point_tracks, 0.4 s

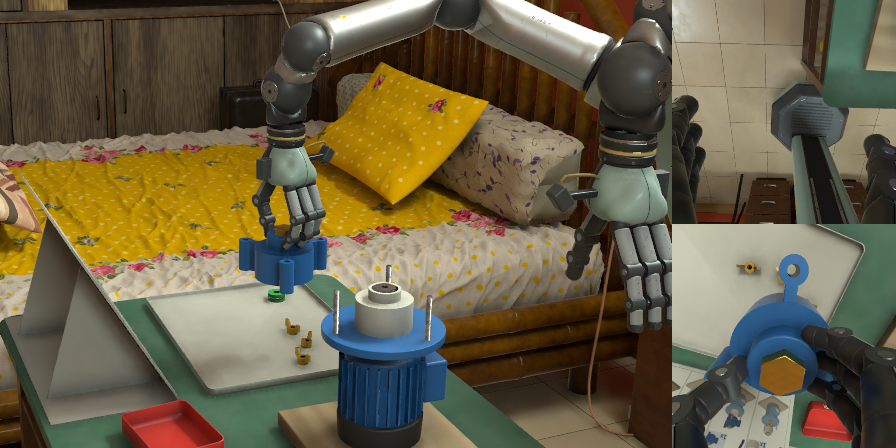R -80 15 1774, -2 95 32, 73 23 -64, 49, tips 0 -36 145, 23 22 146, 0 31 147, -23 23 146. L 304 72 1231, -2 95 31, -37 -30 88, 126, tips 0 76 145, 23 -74 147, 0 -74 147, -23 -74 147. Base. Camera 781, 2 -95 -31
0: (285.0, 159.3, 1.736)
1: (269.3, 227.4, 1.796)
2: (300.1, 237.7, 1.752)
3: (0.000, -0.036, 0.145)
4: (0.023, 0.022, 0.146)
5: (0.000, 0.031, 0.147)
6: (-0.023, 0.023, 0.146)
10: (622.9, 183.9, 1.193)
11: (574.9, 266.9, 1.295)
12: (652.8, 313.3, 1.166)
13: (0.000, 0.076, 0.145)
14: (0.023, -0.074, 0.147)
15: (0.000, -0.074, 0.147)
16: (-0.023, -0.074, 0.147)
base: (0.000, 0.000, 0.000)

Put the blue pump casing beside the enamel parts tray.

0: (259.9, 185.3, 1.838)
1: (252.1, 248.7, 1.899)
2: (267.4, 258.9, 1.855)
3: (0.000, -0.009, 0.137)
4: (0.023, 0.010, 0.142)
5: (0.000, 0.011, 0.142)
6: (-0.023, 0.010, 0.142)
10: (623.0, 183.6, 1.193)
11: (574.9, 266.6, 1.295)
12: (652.8, 313.1, 1.166)
